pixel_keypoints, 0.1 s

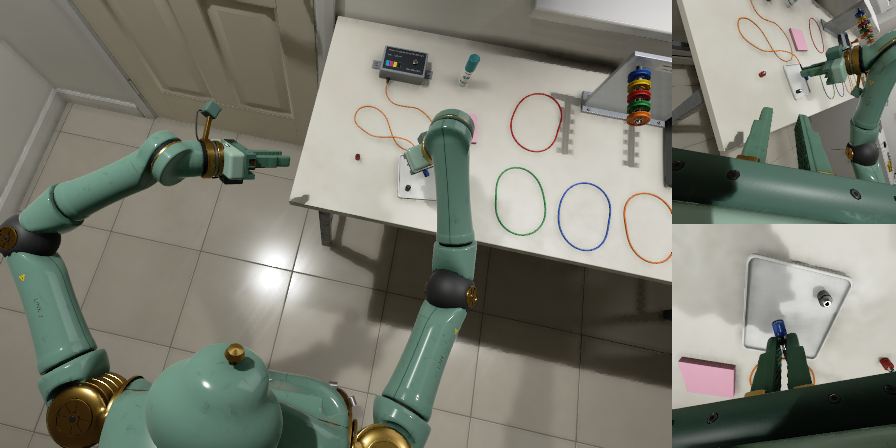R 198 -134 957, -2 11 99, -93 36 -5, 8. L -111 -128 826, 83 -9 56, 54 39 -75, 26. Camera 917, 1 -28 -96

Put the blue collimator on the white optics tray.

R597392513589411512580417512 L383401500
